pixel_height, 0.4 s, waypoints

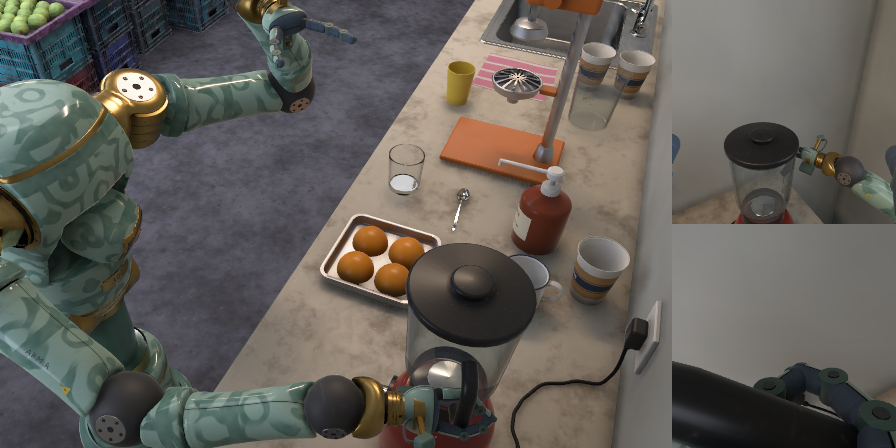R 175 618 350, 100 4 -2, -4 87 -49, 0, tips 0 5 92, 0 7 96. L -22 347 669, 54 7 -84, -84 3 -53, 83, tips 0 50 96, 0 -49 97. Camera 908, 1 69 73, 100 -1 0

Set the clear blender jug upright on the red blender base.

R484415281502500501500t500518486i500462442 L313048560500500500500
